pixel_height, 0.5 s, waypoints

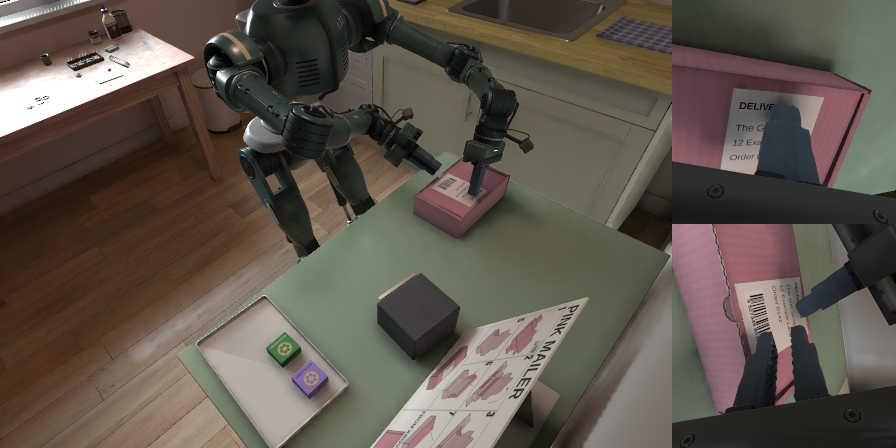R 200 676 851, 78 45 -43, 34 -89 -31, 13. L 288 701 785, -19 92 -33, -66 -37 -66, 0. Base. Camera 783, -5 71 70, 100 7 0

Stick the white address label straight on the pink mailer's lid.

R413170152511488515500 L460183084500500500501 B500500500
